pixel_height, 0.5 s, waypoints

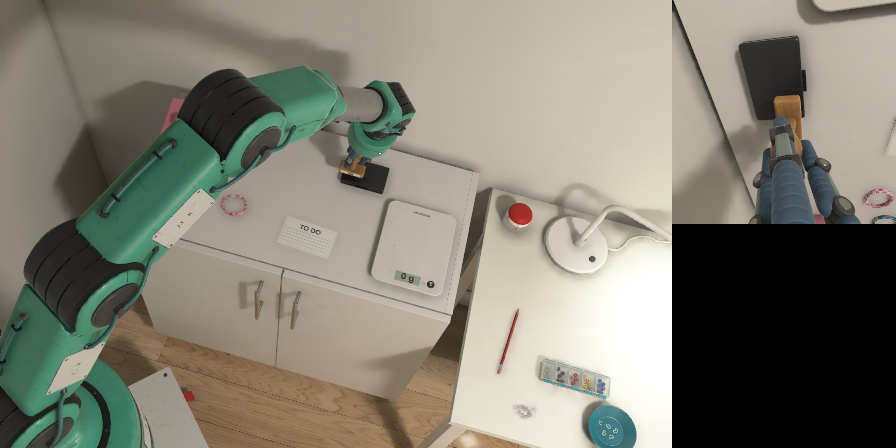R 176 1395 931, -12 97 23, 33 26 -91, 29. Camera 1491, 8 88 47, 100 -9 0

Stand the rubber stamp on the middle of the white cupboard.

R314176081499500501471
